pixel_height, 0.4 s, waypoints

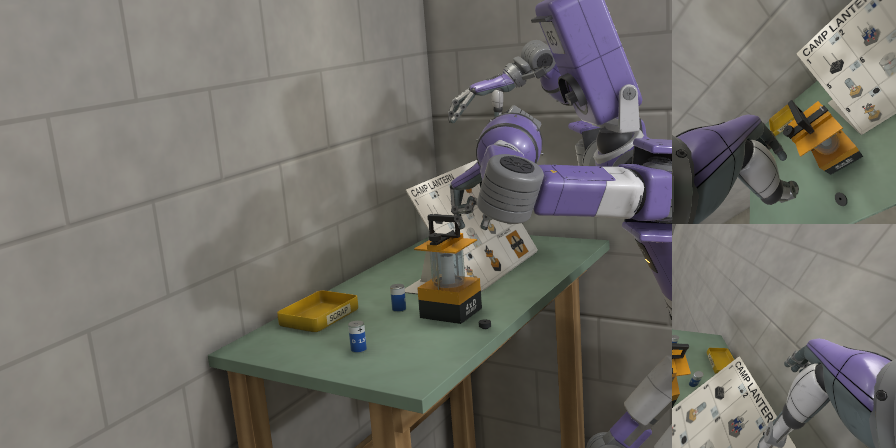R 323 252 1970, -34 94 1, -94 -34 2, 96, tips 15 -12 123, 21 106 124, 4 106 125, -13 107 122. L 243 412 1610, -7 99 -12, 86 0 -51, 20, tips 15 -22 124, 16 -71 125, 6 -43 74, -10 -40 66. Base. Camera 643, -2 23 97, 99 11 0

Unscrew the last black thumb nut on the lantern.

R475123391t500500500i500500500r500500500 L459215245505534497501t500500500i500500500m500500500r500500500 B500500500
